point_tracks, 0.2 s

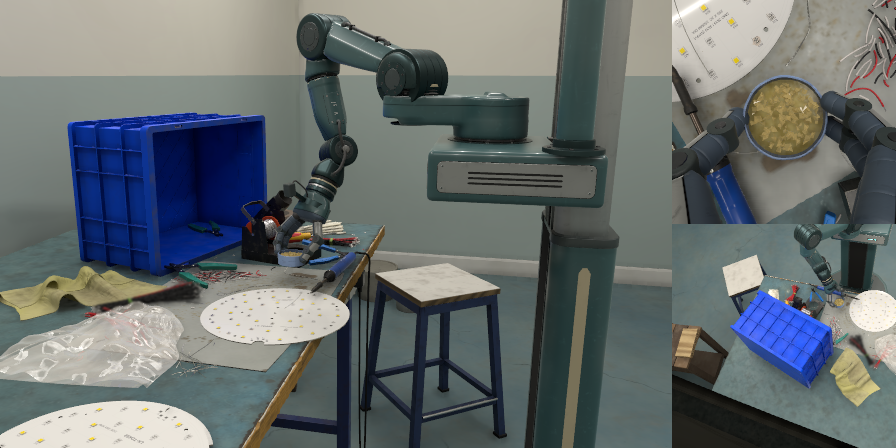R -84 58 1213, -39 89 -22, -74 -17 65, 47, tips 0 -31 122, 10 30 123, -10 31 123. Camera 397, 0 -97 -24
0: (316.4, 198.2, 1.240)
1: (304.2, 255.8, 1.191)
2: (280.3, 249.1, 1.235)
3: (0.000, -0.031, 0.122)
4: (0.010, 0.030, 0.123)
5: (-0.010, 0.031, 0.123)

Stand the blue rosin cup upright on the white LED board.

0: (315.0, 199.7, 1.222)
1: (300.2, 257.5, 1.179)
2: (281.3, 252.3, 1.212)
3: (0.000, -0.017, 0.120)
4: (0.010, 0.020, 0.121)
5: (-0.010, 0.020, 0.122)
